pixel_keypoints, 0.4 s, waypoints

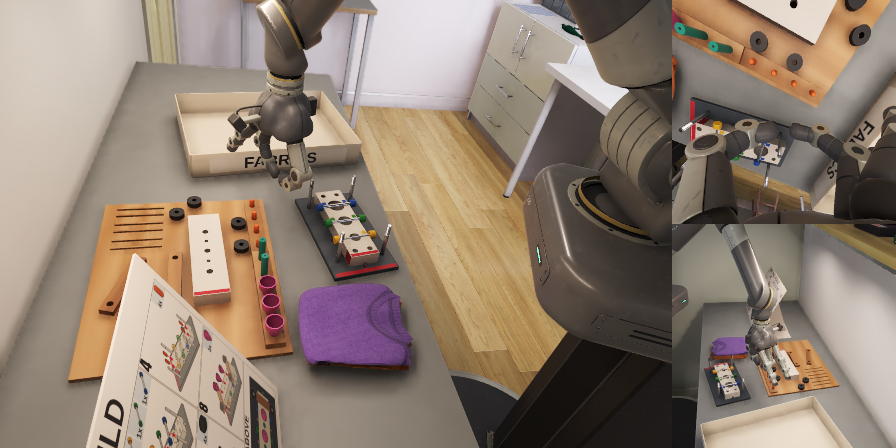R -106 -84 856, -13 77 62, -61 -56 56, 13, tips 0 -19 158, 30 124 157, 0 17 160, -30 125 157. Camera 588, 14 -77 -62

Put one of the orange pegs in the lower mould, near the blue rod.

R419378516423467515412452515t500500500i500500500m500500500r500500500
